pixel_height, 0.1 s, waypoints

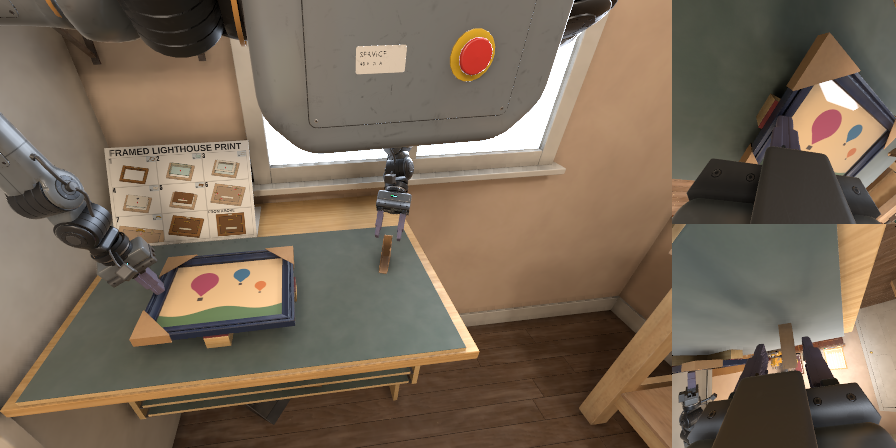R 139 534 746, -22 63 -75, 96 2 -26, 50. L -416 519 533, 24 95 20, 82 -31 49, 0. Base. Camera 598, -1 55 83, 100 2 0

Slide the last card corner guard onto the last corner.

R388234064500499498500 L157287074500500500502 B500500500
